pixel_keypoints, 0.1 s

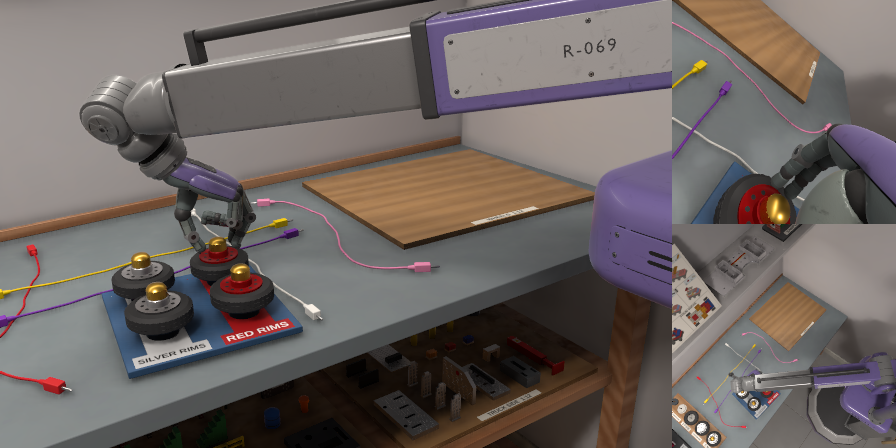R -167 23 955, 3 93 37, 92 -18 36, 34, tips 13 23 121, 24 72 123, 7 72 123, -8 30 74, -17 31 64. Base. Camera 447, -3 -93 -37

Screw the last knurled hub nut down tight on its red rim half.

R372397499360526498401514500t501499500i500502500m499502500r499501503l500500502
